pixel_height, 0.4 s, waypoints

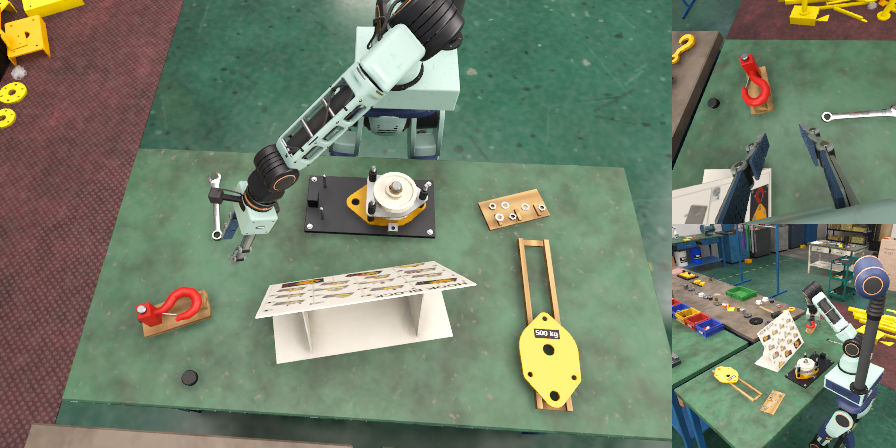R -255 945 411, -47 87 -17, -33 0 94, 55. Base. Camera 1096, -2 90 44, 100 2 0

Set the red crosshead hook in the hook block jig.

R231244151501498500500 B500446500
